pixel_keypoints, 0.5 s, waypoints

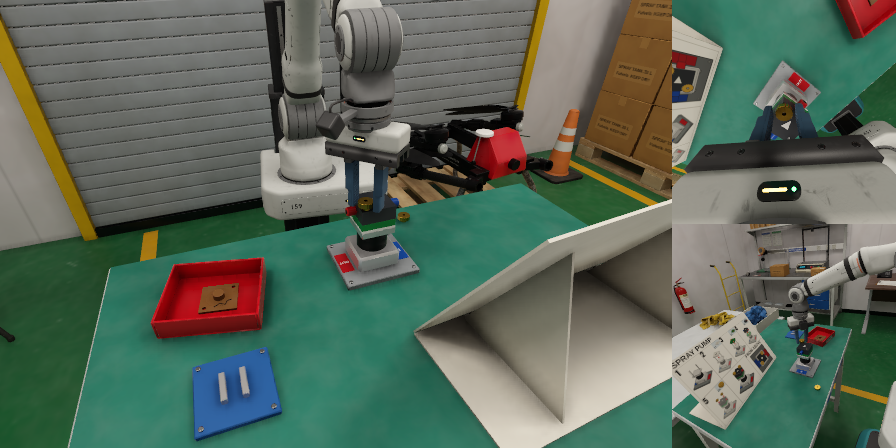R 46 -37 600, 3 84 55, -87 -25 42, 31. Camera 445, -3 -83 -55

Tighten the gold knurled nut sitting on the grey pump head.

R530350501541462520516464482
